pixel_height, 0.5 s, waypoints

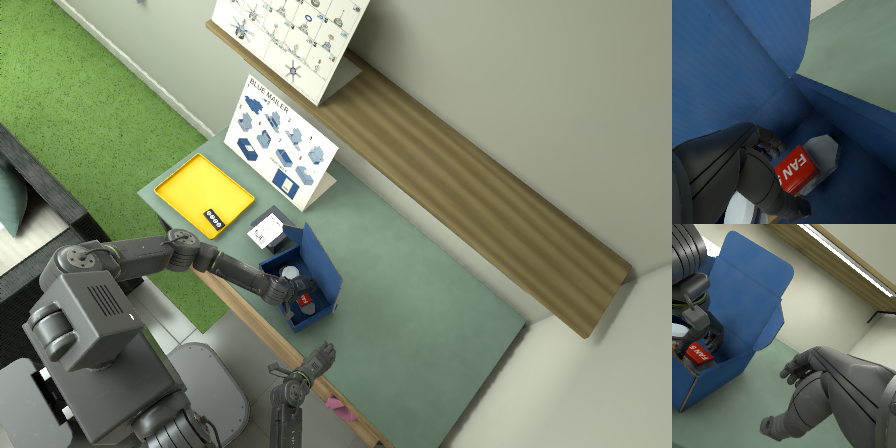R 115 1369 227, 13 93 35, 72 -34 61, 52, tips 12 7 105, 18 71 105, 3 71 105, -10 72 102, -23 74 92. L 72 1477 430, 0 100 0, -86 0 -52, 62, tips 13 -2 105, 18 -77 105, 3 -77 105, -11 -77 102, -23 -78 90. Base. Camera 1505, 11 90 42, 99 -12 0

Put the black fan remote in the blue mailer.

R316352137500500500499i500500500m500500500r500500500l500500500 L302288099505516474499t500499500i500500500m500500500r500500500l500500500
